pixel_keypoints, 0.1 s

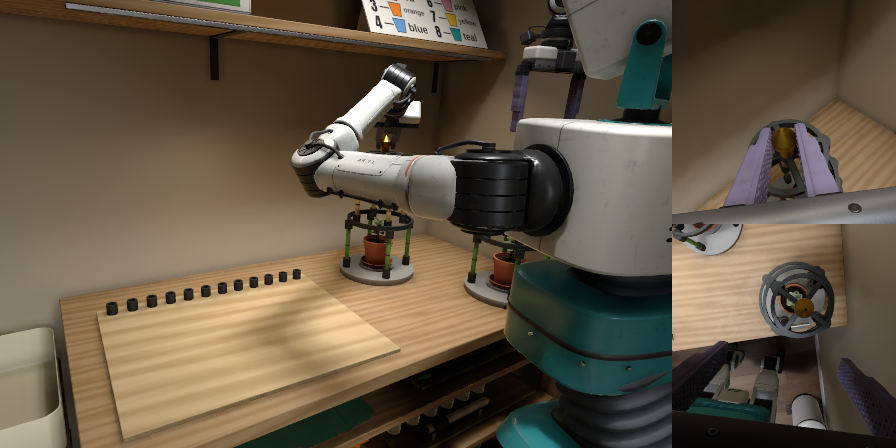R 463 -216 1002, -5 96 28, 96 -3 28, 128. L 132 -213 1179, 1 32 95, 100 5 -3, 26. Base. Camera 483, 5 -96 -28

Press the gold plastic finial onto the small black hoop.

R713271500 L553344500560381500536379500
